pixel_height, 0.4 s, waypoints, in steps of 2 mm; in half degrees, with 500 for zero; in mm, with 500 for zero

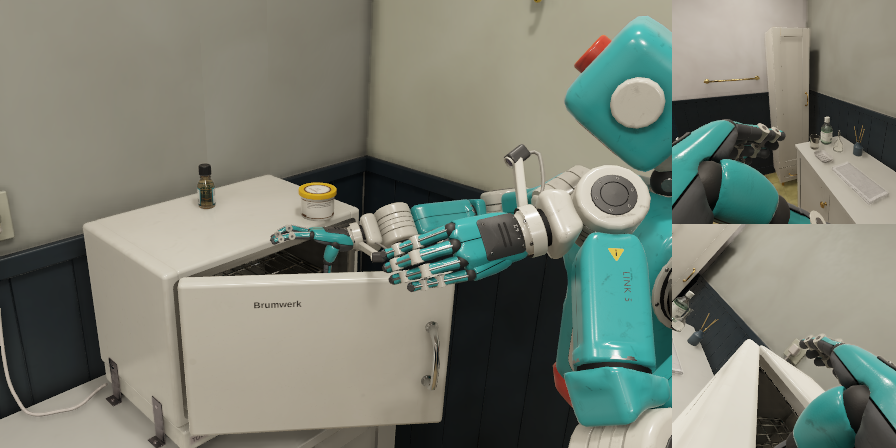R -47 452 905, -63 73 -27, -76 -65 2, 63, tips 9 -24 70, 14 87 70, 2 87 71, -8 88 69, -20 83 55. L 74 248 527, -73 54 43, 62 26 74, 63, tips 10 8 81, 14 -69 82, 3 -70 83, -8 -70 80, -19 -69 68. Camera 1593, 1 39 92, 100 -2 0

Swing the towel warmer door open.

R309292569488510492500t501499499r500500500l499500500 L414254672500500500500
